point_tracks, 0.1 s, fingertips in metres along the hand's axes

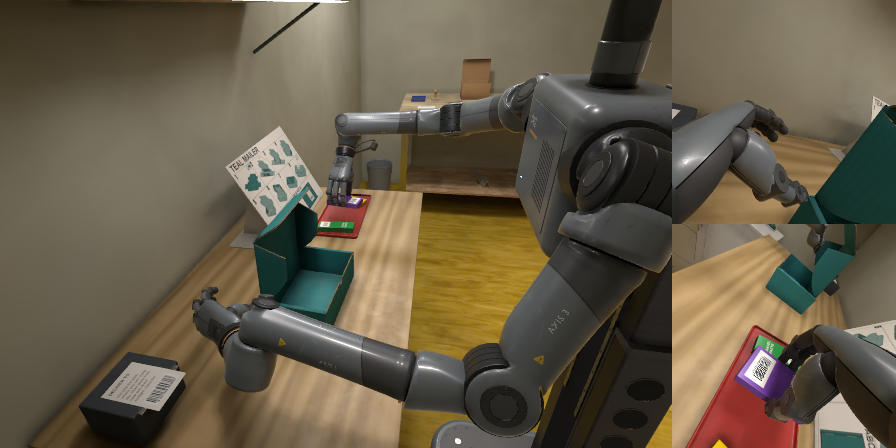R 29 -88 1275, 4 87 49, -38 47 -80, 51, tips 17 13 124, 27 80 124, 6 80 124, -16 80 121. L -211 159 783, 9 -9 99, 98 21 -7, 75, tips 17 -1 124, 28 -92 125, 6 -92 124, -17 -93 121. Base. Camera 1506, -4 -87 -49
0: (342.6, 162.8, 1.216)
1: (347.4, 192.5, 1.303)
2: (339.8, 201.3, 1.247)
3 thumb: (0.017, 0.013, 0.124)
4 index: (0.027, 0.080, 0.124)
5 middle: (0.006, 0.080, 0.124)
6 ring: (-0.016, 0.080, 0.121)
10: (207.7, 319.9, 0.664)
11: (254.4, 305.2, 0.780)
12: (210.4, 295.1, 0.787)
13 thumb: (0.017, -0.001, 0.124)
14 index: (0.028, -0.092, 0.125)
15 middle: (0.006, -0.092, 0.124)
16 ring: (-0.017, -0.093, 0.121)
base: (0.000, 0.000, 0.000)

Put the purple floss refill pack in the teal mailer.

0: (343.8, 163.7, 1.179)
1: (349.1, 195.3, 1.258)
2: (340.7, 202.1, 1.217)
3 thumb: (0.018, 0.024, 0.122)
4 index: (0.027, 0.074, 0.124)
5 middle: (0.006, 0.076, 0.124)
6 ring: (-0.016, 0.079, 0.121)
10: (207.6, 320.1, 0.664)
11: (254.4, 305.4, 0.780)
12: (210.2, 295.2, 0.787)
15 middle: (0.006, -0.093, 0.124)
